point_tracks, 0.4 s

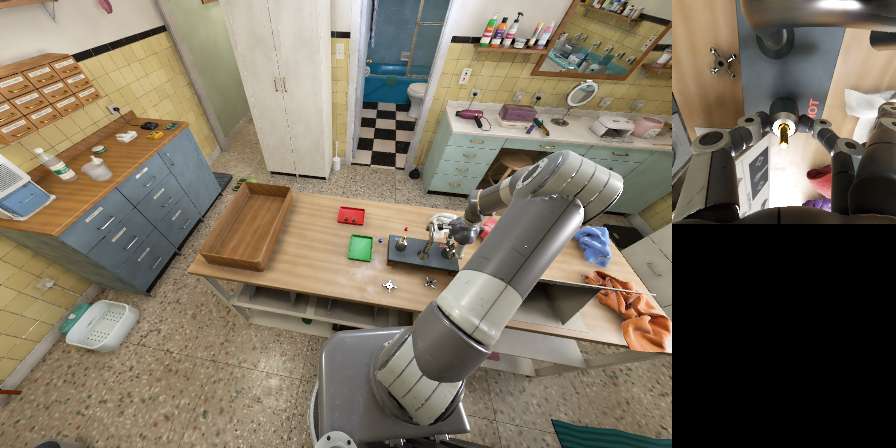R 488 106 962, 0 63 77, 16 -76 63, 36, tips 0 -31 176, 30 121 160, 0 28 178, -30 120 161. Base. Camera 925, 0 -63 -77
0: (461.7, 230.7, 0.869)
1: (450.5, 253.4, 0.944)
2: (448.4, 242.5, 0.979)
3: (0.000, -0.031, 0.176)
4: (0.030, 0.121, 0.160)
5: (0.000, 0.028, 0.178)
6: (-0.030, 0.120, 0.161)
base: (0.000, 0.000, 0.000)

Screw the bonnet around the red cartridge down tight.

0: (461.8, 230.6, 0.868)
1: (446.6, 250.1, 0.953)
2: (452.4, 245.3, 0.969)
3: (0.000, -0.018, 0.172)
4: (0.030, 0.108, 0.169)
5: (0.000, 0.007, 0.171)
6: (-0.030, 0.108, 0.169)
